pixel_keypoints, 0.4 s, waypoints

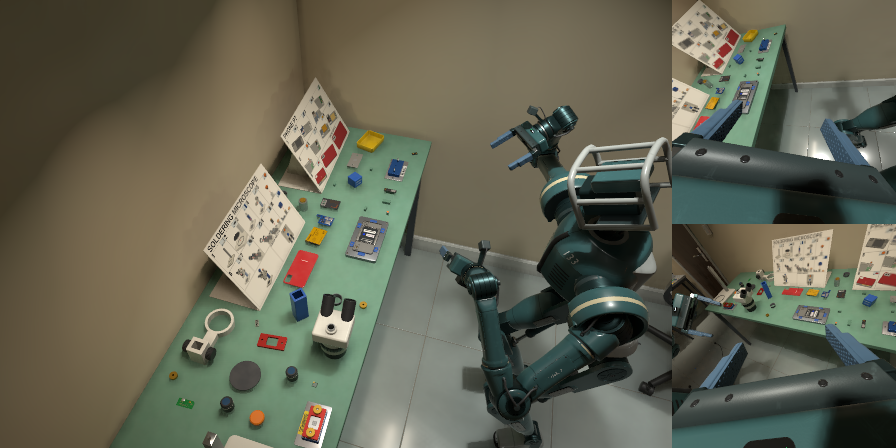R 525 -216 1597, -83 51 20, -24 -66 71, 110. L 359 103 1461, -2 -24 97, 88 47 13, 110. Base. Camera 1451, -3 -67 -74

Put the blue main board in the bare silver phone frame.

R649366527630411508613400525
